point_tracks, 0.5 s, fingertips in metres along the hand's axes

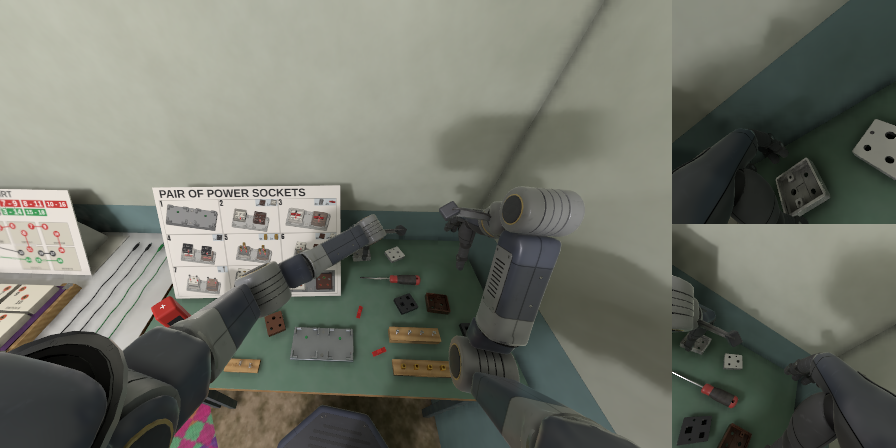R 286 50 539, 0 71 70, 17 -69 70, 96, tips 15 -12 123, 21 106 124, 4 106 125, -13 107 122, -28 104 102. L 97 85 828, 0 72 70, 8 70 -71, 74, tips 15 -2 125, 24 -92 126, 6 -91 125, -10 -40 66, -22 -39 59. Base. Camera 693, 0 -71 -70
0: (475.7, 205.4, 0.455)
1: (459.1, 263.5, 0.498)
2: (449.1, 226.9, 0.579)
3 thumb: (0.015, -0.012, 0.123)
4 index: (0.021, 0.106, 0.124)
5 middle: (0.004, 0.106, 0.125)
6 ring: (-0.013, 0.107, 0.122)
7 little: (-0.028, 0.104, 0.102)
10: (364.2, 222.7, 0.744)
11: (363.5, 256.2, 0.794)
12: (359.3, 236.5, 0.862)
13 thumb: (0.015, -0.002, 0.125)
14 index: (0.024, -0.092, 0.126)
15 middle: (0.006, -0.091, 0.125)
16 ring: (-0.010, -0.040, 0.066)
17 little: (-0.022, -0.039, 0.059)
base: (0.000, 0.000, 0.000)

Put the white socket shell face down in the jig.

0: (475.9, 205.5, 0.454)
1: (459.2, 263.6, 0.497)
2: (449.2, 226.9, 0.579)
10: (363.6, 223.8, 0.752)
11: (362.9, 257.0, 0.802)
12: (358.8, 237.2, 0.870)
13 thumb: (0.015, -0.001, 0.124)
15 middle: (0.006, -0.092, 0.125)
17 little: (-0.021, -0.039, 0.060)
